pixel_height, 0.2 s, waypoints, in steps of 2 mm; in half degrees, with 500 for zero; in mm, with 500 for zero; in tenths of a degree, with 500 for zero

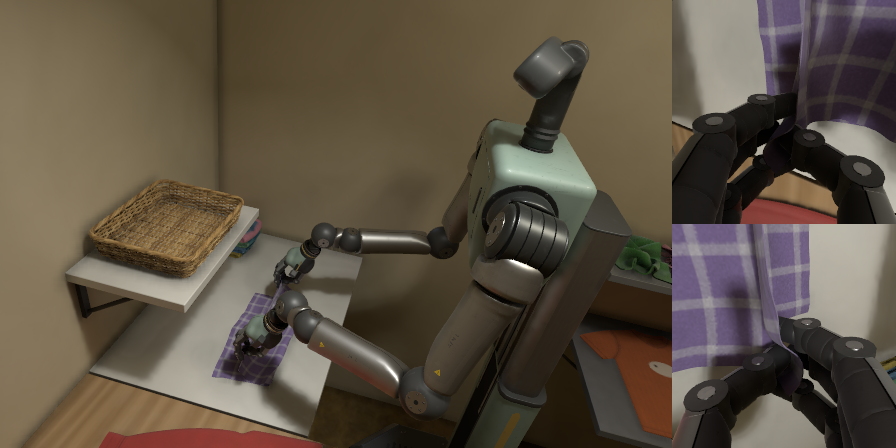R -53 942 1124, -49 87 10, -85 -50 16, 0, tips 0 -4 145, 23 -2 145, 0 10 150, -23 -7 142. L -121 939 822, -49 86 16, 82 51 -26, 0, tips 0 4 144, 23 2 145, 0 -10 149, -23 6 143. Base. Camera 1833, 7 53 84, 99 -13 0

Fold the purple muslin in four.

R276281436500500502501t500517490i500494497m500481492r500500500 L238352438501500504500t500486492i500506497m500515494r500500500 B500500500
